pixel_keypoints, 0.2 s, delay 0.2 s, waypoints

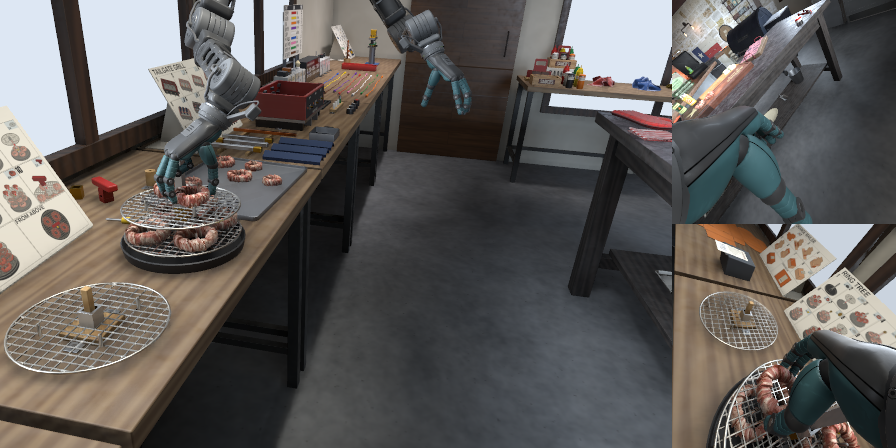R -277 -62 966, -4 91 42, -83 20 -52, 60, tips 15 9 124, 24 85 126, 6 84 125, -11 43 55. L 295 -325 1383, -5 91 42, -75 -31 58, 96, tips 15 12 123, 21 -106 124, 4 -106 125, -13 -107 122. Base. Camera 1368, 5 -91 -42

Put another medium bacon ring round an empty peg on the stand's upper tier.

R354385516375469511342478519t500514499i499493500m500493499r500500500 L611256500 B500500500
